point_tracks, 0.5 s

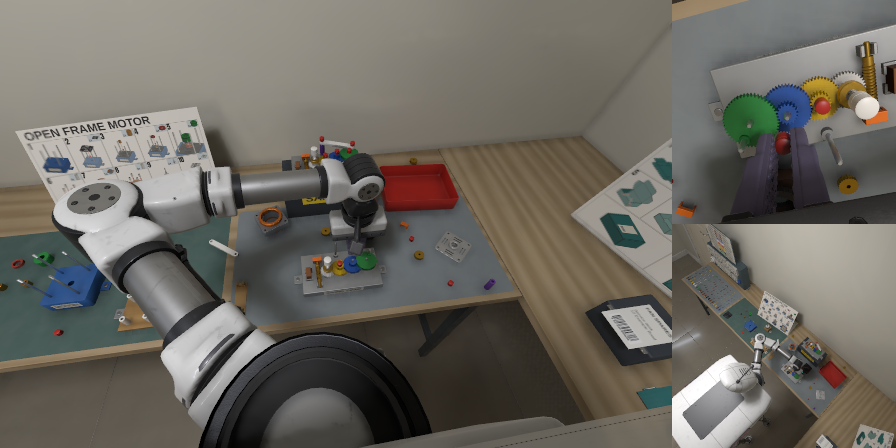R 45 58 658, 0 61 79, -99 11 -8, 12. Base. Head -9 52. Camera 663, 0 -61 -79
0: (357.2, 215.1, 0.563)
1: (360.8, 246.8, 0.659)
2: (347.4, 248.3, 0.657)
base: (0.000, 0.000, 0.000)
head: (-0.150, 0.909)

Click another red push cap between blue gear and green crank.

0: (355.7, 215.9, 0.563)
1: (357.0, 247.9, 0.659)
2: (348.6, 248.8, 0.657)
head: (-0.151, 0.909)
